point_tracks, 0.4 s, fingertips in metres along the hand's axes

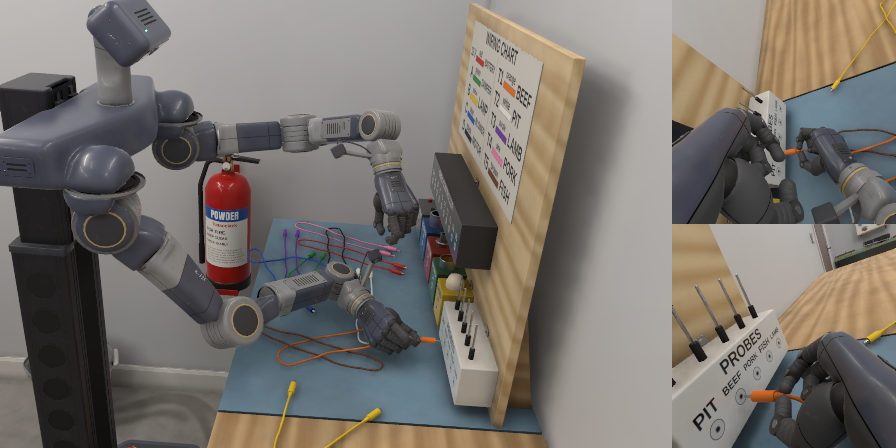R 173 245 1278, 84 54 1, -9 16 -98, 0, tips 17 37 106, 19 53 109, 7 45 63, -10 43 56, -22 41 51. L 102 34 1283, -8 89 44, -36 -44 82, 10, tips 18 -29 106, 18 -64 108, 6 -43 74, -10 -40 66, -21 -39 60. Base. Camera 786, 7 -91 -41
0: (369.9, 310.7, 1.277)
1: (418.9, 340.6, 1.288)
2: (419.3, 344.0, 1.268)
3 thumb: (0.017, 0.037, 0.106)
4 index: (0.019, 0.053, 0.109)
5 middle: (0.007, 0.045, 0.063)
6 ring: (-0.010, 0.043, 0.056)
7 little: (-0.022, 0.041, 0.051)
10: (391.6, 185.7, 1.230)
11: (381.6, 236.0, 1.295)
12: (387.8, 242.6, 1.271)
13 thumb: (0.018, -0.029, 0.106)
14 index: (0.018, -0.064, 0.108)
15 middle: (0.006, -0.043, 0.074)
16 ring: (-0.010, -0.040, 0.066)
17 little: (-0.021, -0.039, 0.060)
base: (0.000, 0.000, 0.000)

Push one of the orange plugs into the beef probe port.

0: (373.7, 311.7, 1.277)
1: (422.7, 341.5, 1.288)
2: (423.2, 345.0, 1.268)
3 thumb: (0.020, 0.056, 0.094)
4 index: (0.023, 0.035, 0.095)
7 little: (-0.021, 0.041, 0.051)
10: (391.7, 185.7, 1.230)
11: (381.6, 235.9, 1.296)
12: (387.9, 242.7, 1.271)
14 index: (0.018, -0.064, 0.107)
